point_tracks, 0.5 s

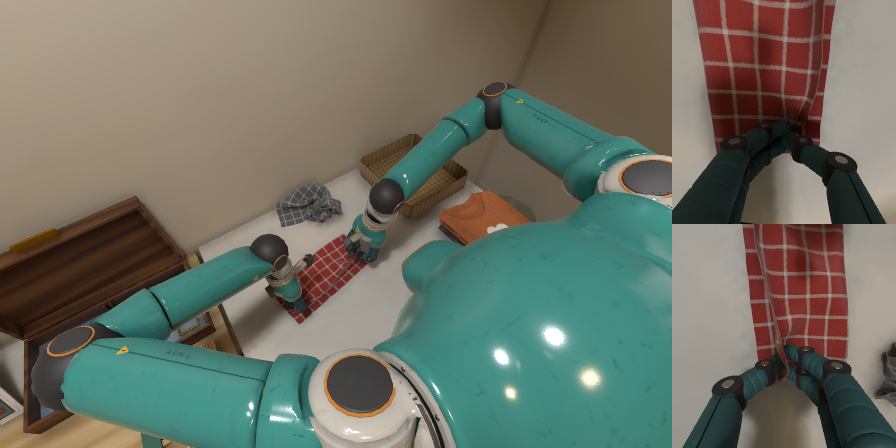R 58 80 837, -20 58 79, -65 -68 33, 0, tips 0 -7 146, 12 5 147, -12 3 148. L -100 193 778, 11 59 80, 66 56 -50, 0, tips 0 6 145, 12 -3 147, -12 -3 147. Base. Camera 1545, -8 -61 -79
0: (369.9, 227.4, 0.742)
1: (359.4, 255.9, 0.834)
2: (354.3, 250.5, 0.841)
3: (0.000, -0.007, 0.146)
4: (0.012, 0.005, 0.147)
5: (-0.012, 0.003, 0.148)
10: (282.7, 279.6, 0.682)
11: (296.8, 304.3, 0.773)
12: (292.0, 298.7, 0.783)
13: (0.000, 0.006, 0.145)
14: (0.012, -0.003, 0.147)
15: (-0.012, -0.003, 0.147)
base: (0.000, 0.000, 0.000)

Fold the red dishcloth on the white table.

0: (371.4, 228.5, 0.741)
1: (363.6, 259.9, 0.829)
2: (352.4, 247.9, 0.843)
3: (0.000, -0.025, 0.145)
4: (0.012, 0.024, 0.146)
5: (-0.012, 0.022, 0.146)
10: (284.9, 282.5, 0.679)
11: (300.6, 309.1, 0.766)
12: (290.7, 297.5, 0.786)
13: (0.000, 0.023, 0.145)
14: (0.012, -0.021, 0.146)
15: (-0.012, -0.022, 0.147)
